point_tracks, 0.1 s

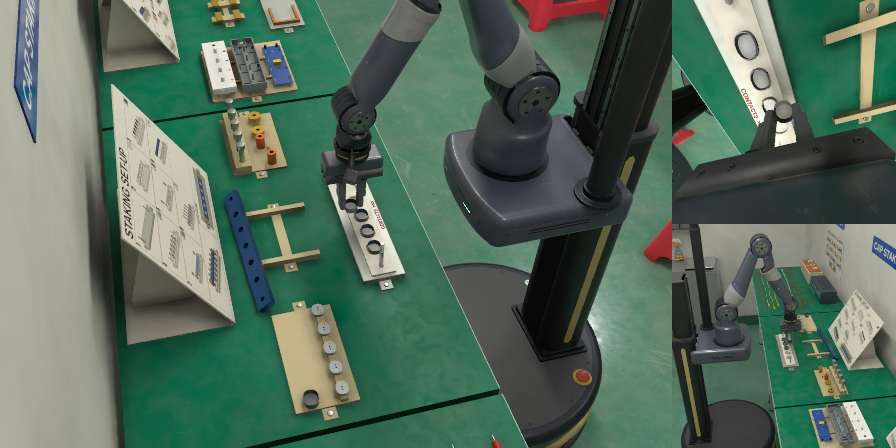R 29 -46 1538, -1 71 71, -97 17 -18, 25. Base. Camera 1925, 0 -71 -71
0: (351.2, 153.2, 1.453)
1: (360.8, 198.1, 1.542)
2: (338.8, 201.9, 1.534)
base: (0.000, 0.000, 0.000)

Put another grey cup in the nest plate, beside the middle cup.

0: (355.3, 143.8, 1.486)
1: (358.6, 189.0, 1.573)
2: (349.0, 190.6, 1.569)
base: (0.000, 0.000, 0.001)
